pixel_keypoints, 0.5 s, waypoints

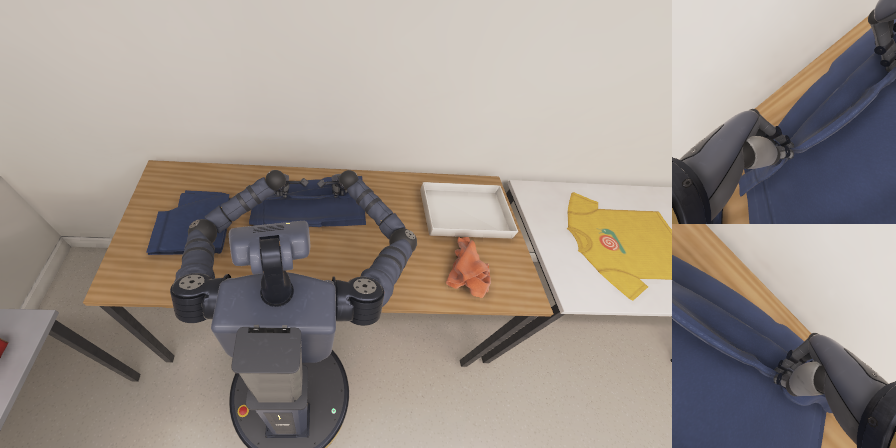R 0 -132 1510, -7 59 80, -19 -80 57, 0, tips 17 42 125, 21 53 126, 6 51 127, -13 47 122, -28 49 109. L -216 -125 1453, -7 59 80, 2 80 -59, 0, tips 16 -44 125, 22 -55 127, 2 -50 125, -13 -47 122, -27 -49 109. Base. Camera 1152, 7 -60 -80

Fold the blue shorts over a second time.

R501420496499453493499445498t504539478i498477489m499486493r500500500l500501500 L447424500t504457476i496527487m503510495r500500500l500500500 B500500500
